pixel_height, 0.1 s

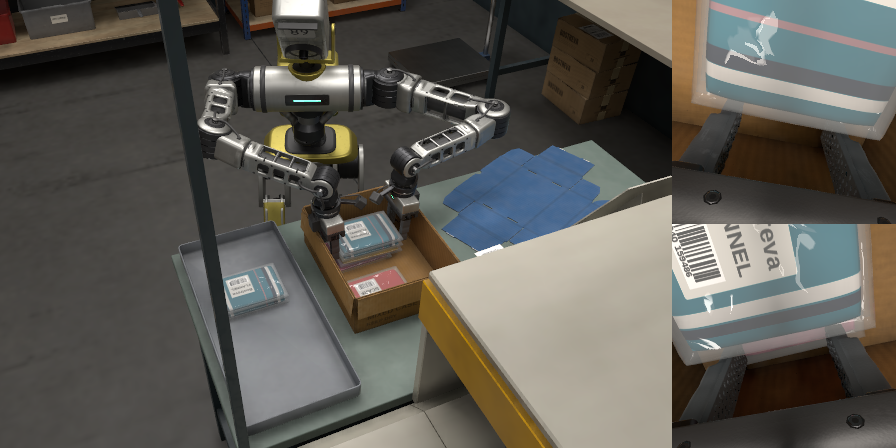R -15 1152 1224, 5 100 2, 37 0 -93, 60. L 159 1152 1295, -5 100 -2, -37 0 93, 60. Base. Camera 1200, 0 66 75, 100 0 0

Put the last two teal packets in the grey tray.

R332244050501500496499 L394226050498500504499 B500500500
